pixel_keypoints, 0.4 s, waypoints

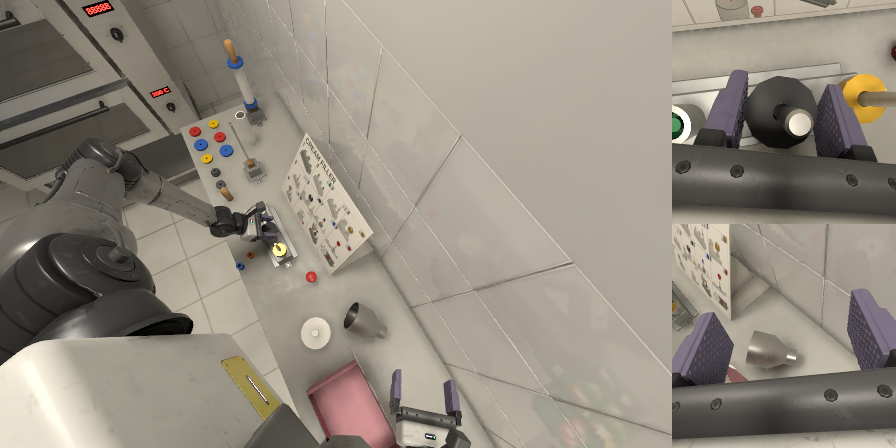R 174 318 537, 16 -73 66, 98 16 -6, 94. L -233 14 943, 67 12 74, 23 91 -35, 54. Base. Head 45 69. Camera 1010, 0 -36 -93

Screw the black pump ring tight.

R589851500 L401493505433517502433492498 E499500
